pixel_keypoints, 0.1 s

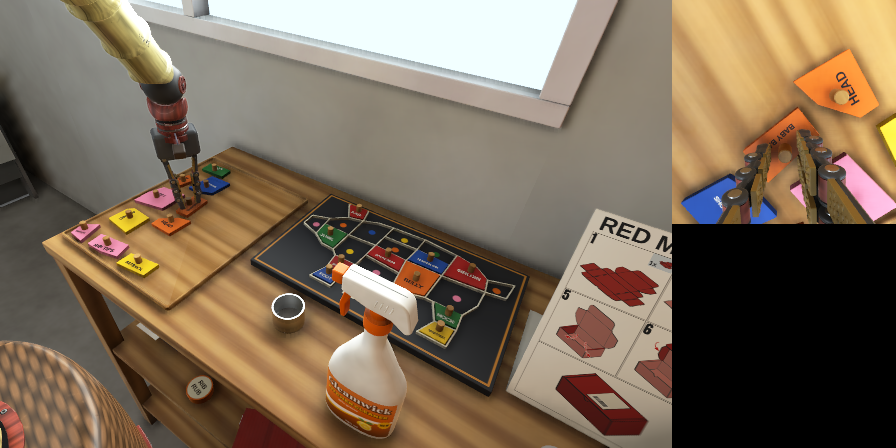R -365 -68 940, -6 78 63, -89 25 -39, 26. Base. Camera 1450, 6 -78 -63

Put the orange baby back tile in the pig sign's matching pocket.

R343393498356455493348458503 B500500500
